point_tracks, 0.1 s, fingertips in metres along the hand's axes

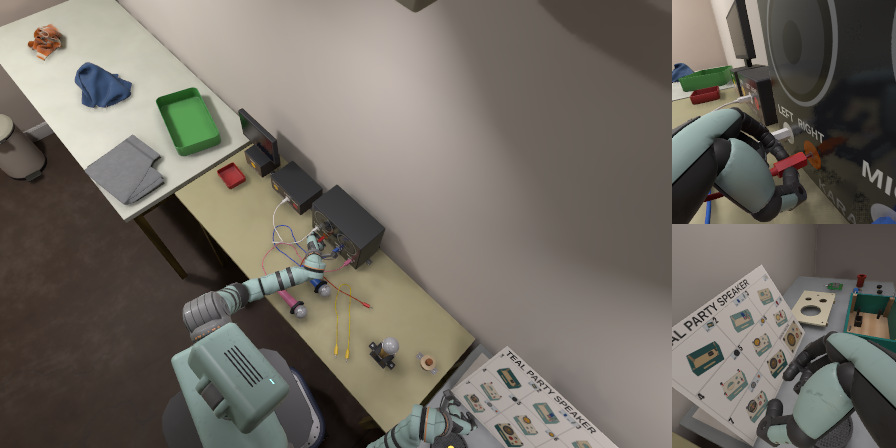R 351 506 1083, 38 -18 91, 69 71 -14, 13, tips 14 21 90, 14 58 92, 5 36 63. L -61 64 1594, 37 -9 92, 58 80 -16, 2, tips 15 -28 91, 15 -48 91, 5 -37 52. Base. Camera 1464, 6 -48 -88
0: (458.2, 435.9, 0.974)
1: (457.8, 401.8, 1.085)
2: (466.7, 411.1, 1.081)
3 thumb: (0.014, 0.021, 0.090)
4 index: (0.014, 0.058, 0.092)
5 middle: (0.005, 0.036, 0.063)
10: (306.9, 242.6, 1.483)
11: (321.4, 240.8, 1.592)
12: (318.3, 236.5, 1.596)
13 thumb: (0.015, -0.028, 0.091)
14 index: (0.015, -0.048, 0.091)
15 middle: (0.005, -0.037, 0.052)
base: (0.000, 0.000, 0.000)

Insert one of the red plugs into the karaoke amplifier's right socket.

0: (458.3, 435.6, 0.975)
1: (457.8, 401.5, 1.086)
2: (466.9, 411.0, 1.081)
3 thumb: (0.013, 0.021, 0.090)
5 middle: (0.005, 0.036, 0.062)
10: (307.3, 242.3, 1.484)
11: (321.6, 240.5, 1.593)
12: (318.8, 236.5, 1.596)
13 thumb: (0.017, -0.039, 0.086)
14 index: (0.017, -0.038, 0.085)
